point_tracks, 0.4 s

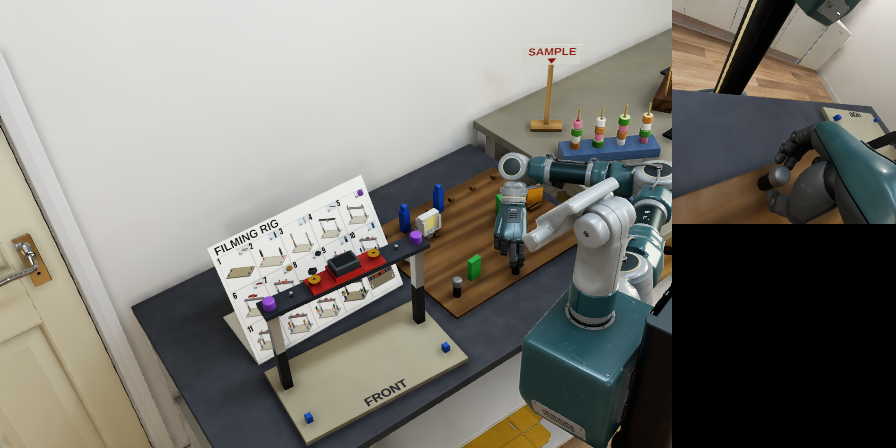R 445 82 1809, 10 79 61, -23 61 -76, 31, tips 15 24 124, 24 69 125, 7 69 125, -10 40 66, -22 39 59. Base. Camera 2085, -11 -76 -64
0: (517.8, 217.7, 1.736)
1: (515.8, 249.6, 1.828)
2: (515.0, 262.9, 1.790)
3: (0.015, 0.024, 0.124)
4: (0.024, 0.069, 0.125)
5: (0.007, 0.069, 0.125)
6: (-0.010, 0.040, 0.066)
7: (-0.022, 0.039, 0.059)
base: (0.000, 0.000, 0.000)

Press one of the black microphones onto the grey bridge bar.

0: (517.8, 218.4, 1.737)
1: (515.7, 251.7, 1.824)
2: (515.1, 261.9, 1.795)
3: (0.015, 0.028, 0.124)
4: (0.024, 0.061, 0.125)
5: (0.007, 0.061, 0.125)
7: (-0.022, 0.040, 0.059)
